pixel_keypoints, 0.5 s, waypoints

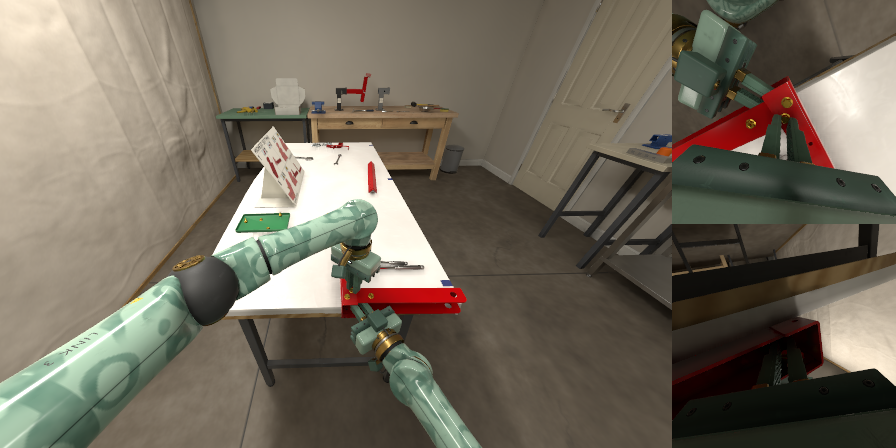R 45 195 585, -49 -51 71, -87 28 -40, 10. L 45 159 575, 1 82 57, -76 -37 53, 10. Base. Head 0 35. Camera 532, 0 -82 -57

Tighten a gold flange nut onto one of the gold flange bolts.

R545669500520607497513612504 L519541493517583512517604475 B500500500
